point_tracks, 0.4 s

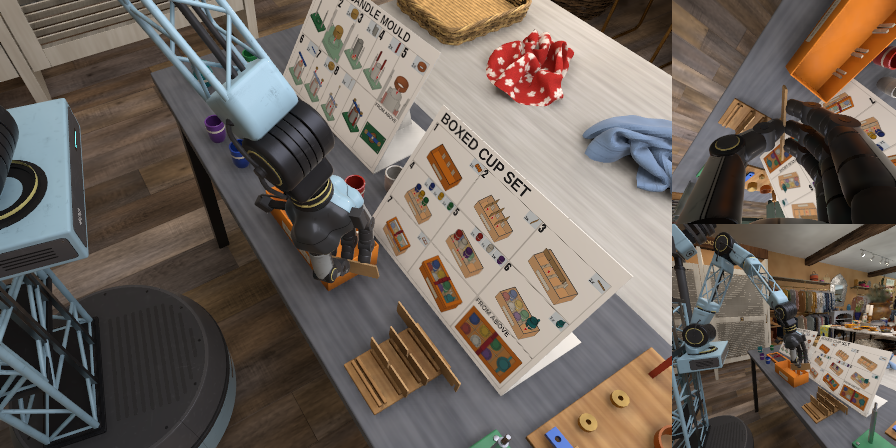R 12 55 820, 25 53 81, 36 -83 44, 0, tips 0 -11 175, 30 9 178, 0 9 178, -30 9 177. Base. Camera 863, 0 -61 -80
0: (323.0, 216.4, 0.723)
1: (340.5, 262.1, 0.815)
2: (344.8, 251.5, 0.824)
3: (0.000, -0.011, 0.175)
4: (0.030, 0.009, 0.178)
5: (0.000, 0.009, 0.178)
6: (-0.030, 0.009, 0.177)
base: (0.000, 0.000, 0.000)

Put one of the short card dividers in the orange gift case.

0: (301.0, 155.2, 0.779)
1: (318.8, 202.2, 0.875)
2: (316.9, 192.7, 0.886)
3: (0.000, 0.015, 0.160)
4: (0.030, -0.005, 0.172)
5: (0.000, -0.004, 0.171)
6: (-0.030, -0.004, 0.171)
